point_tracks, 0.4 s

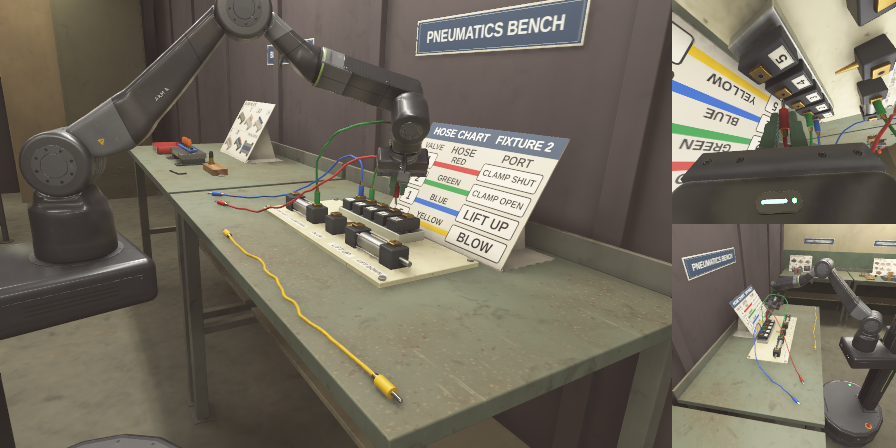R 147 -84 1113, -1 57 82, -100 -3 1, 13. Base. Camera 356, 3 -96 -29
0: (402.5, 153.7, 1.015)
1: (402.9, 188.4, 1.113)
2: (389.1, 188.0, 1.113)
base: (0.000, 0.000, 0.000)

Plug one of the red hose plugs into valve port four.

0: (401.7, 153.7, 1.015)
1: (399.5, 188.2, 1.114)
2: (391.1, 188.0, 1.114)
